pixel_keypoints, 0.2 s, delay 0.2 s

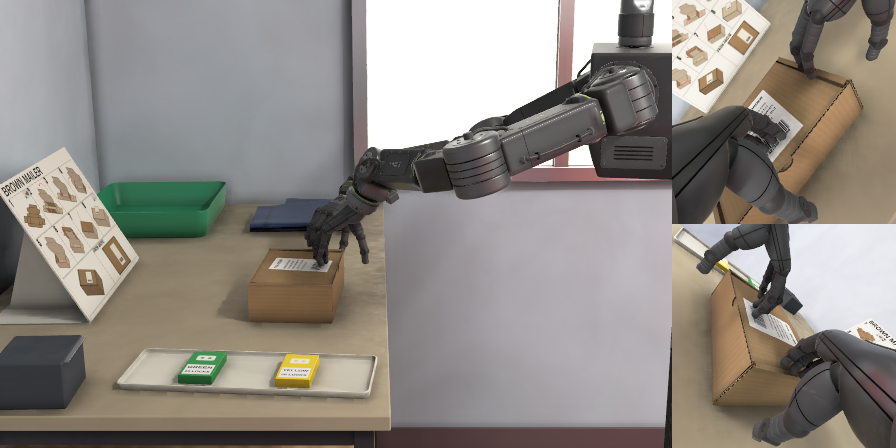R -12 48 2023, -21 98 0, -63 -14 -77, 63, tips 12 2 105, 18 77 105, 3 77 105, -11 78 102, -23 77 91. L 17 68 1887, 11 97 21, 94 -3 -35, 73, tips 12 2 104, 17 -81 105, 4 -86 104, -11 -81 102, -23 -79 90. Base. Camera 1425, -2 -97 -25

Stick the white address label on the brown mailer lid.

R504455501504541499484537505t500500500i500500500m500491501r500500500l500501499 L481462503509551501468551503t500500500i500500500m500506501r500500500l500498500 B500500500
